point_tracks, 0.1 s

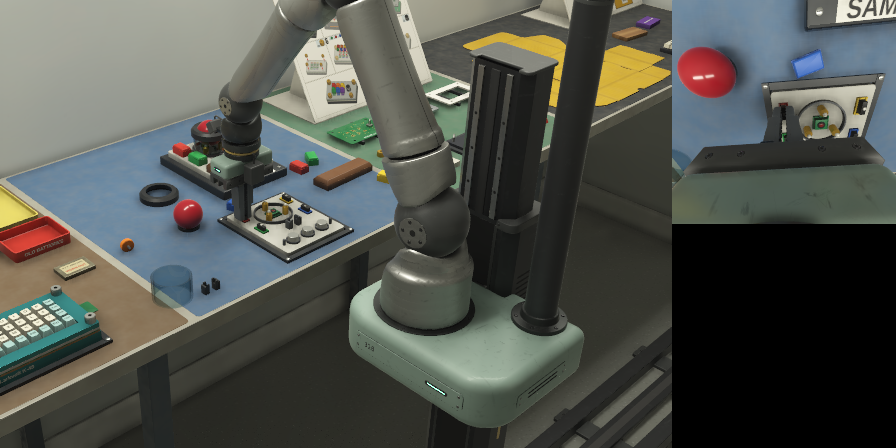R -175 -23 1732, -3 87 50, 71 -33 62, 6. Base. Camera 883, 3 -86 -50
0: (240.7, 153.1, 1.672)
1: (236.4, 213.2, 1.724)
2: (247.0, 208.7, 1.740)
base: (0.000, 0.000, 0.000)

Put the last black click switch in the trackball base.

0: (240.7, 153.1, 1.672)
1: (234.3, 214.0, 1.721)
2: (249.1, 207.8, 1.744)
